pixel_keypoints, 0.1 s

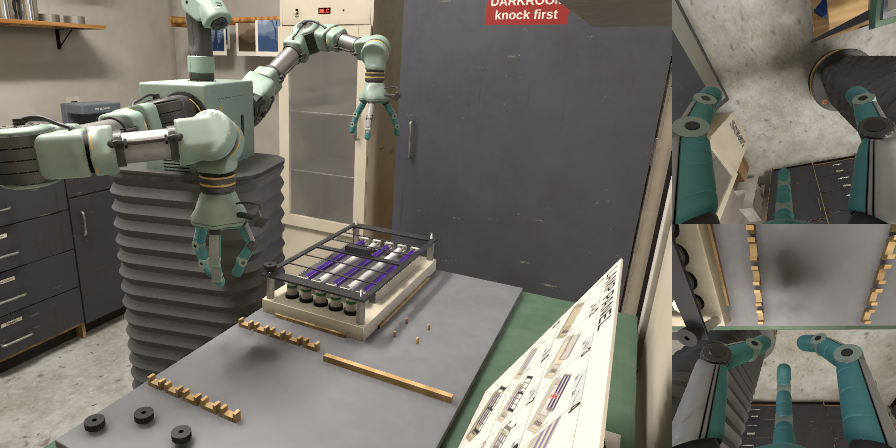R -201 85 924, -2 95 32, -87 14 -48, 36, tips 0 -26 147, 22 13 147, -22 13 147. L 113 -285 1614, -2 95 30, -24 29 -93, 142, tips 0 82 147, 71 -41 147, -71 -41 147. Base. Camera 1359, 2 -95 -30

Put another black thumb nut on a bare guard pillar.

R353490426374589430341599427i500500500m500500500 L537302500 B500500500
